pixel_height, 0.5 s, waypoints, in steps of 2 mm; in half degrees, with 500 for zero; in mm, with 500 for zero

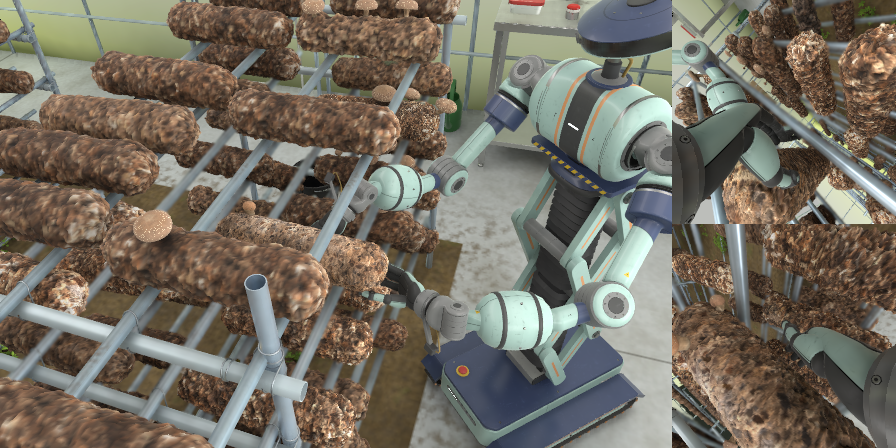R -150 948 965, -67 -11 -74, -25 96 8, 0, tips 56 103 75, 21 109 123, 4 100 125, -12 94 122. L 18 956 846, -98 -8 21, -17 -32 -93, 52, tips 15 -13 124, 21 -80 125, 4 -80 125, -13 -81 121. Camera 2036, -4 67 74, 100 6 0

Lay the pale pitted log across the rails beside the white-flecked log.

R287250552488503508500i500500500m500500500r501499500 L367284541500500500499t492499499i500500500m500501500r500505499
